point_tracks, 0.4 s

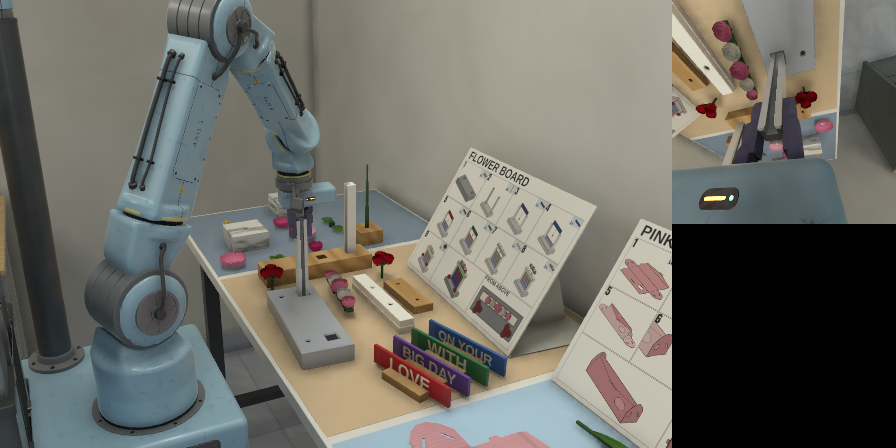R -78 14 1339, 1 93 36, -95 13 -30, 19. Base. Camera 663, -1 -93 -36
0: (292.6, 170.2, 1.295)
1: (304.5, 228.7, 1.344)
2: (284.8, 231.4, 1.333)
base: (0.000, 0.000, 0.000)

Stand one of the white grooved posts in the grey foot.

0: (292.6, 170.2, 1.295)
1: (307.7, 228.3, 1.346)
2: (281.5, 231.8, 1.331)
